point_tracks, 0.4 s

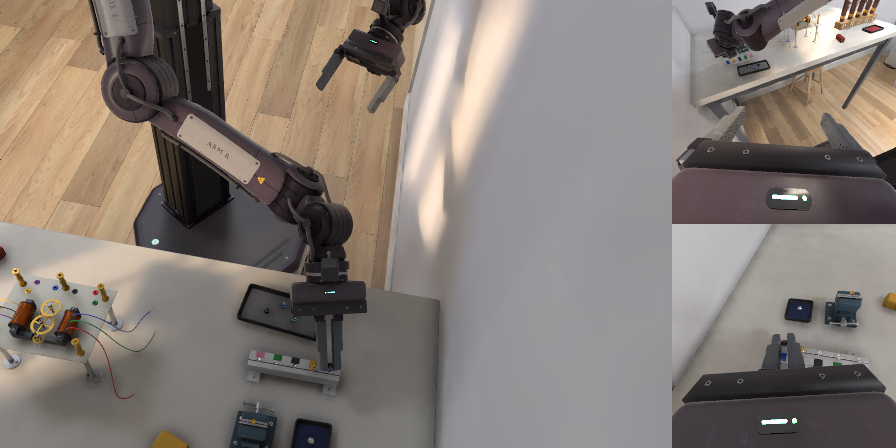R -9 208 898, 3 100 -3, -99 3 -16, 9. L 21 -246 1124, -53 84 -13, -80 -45 41, 110. Camera 888, 11 -61 -78
0: (326.3, 281.3, 0.901)
1: (338.4, 360.0, 0.900)
2: (319.6, 361.3, 0.895)
10: (379.2, 42.7, 1.139)
11: (319.1, 81.2, 1.150)
12: (374.4, 105.7, 1.097)

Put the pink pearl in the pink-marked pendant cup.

0: (285.6, 271.7, 0.896)
1: (294.7, 351.1, 0.894)
2: (281.4, 351.9, 0.891)
10: (379.2, 42.7, 1.139)
11: (319.1, 81.3, 1.150)
12: (374.4, 105.7, 1.098)
